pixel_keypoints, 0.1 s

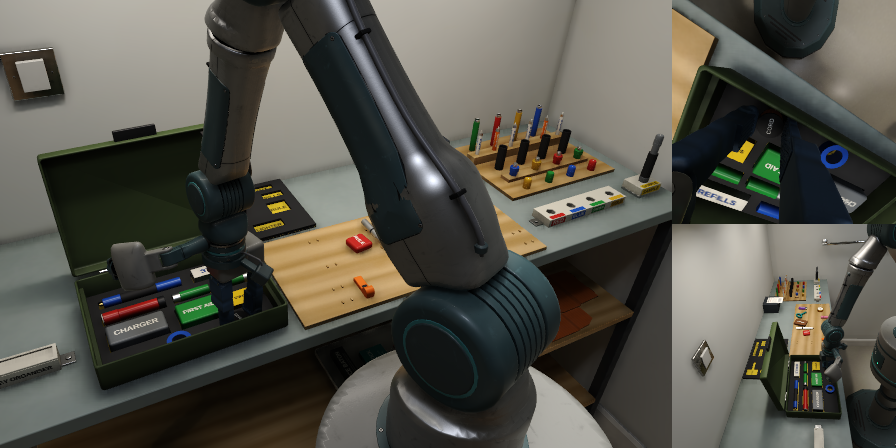R -175 160 951, -4 83 55, -74 34 -58, 33. Base. Camera 1572, 2 -82 -57

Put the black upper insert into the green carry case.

R389543490407620490379642490 B500500500
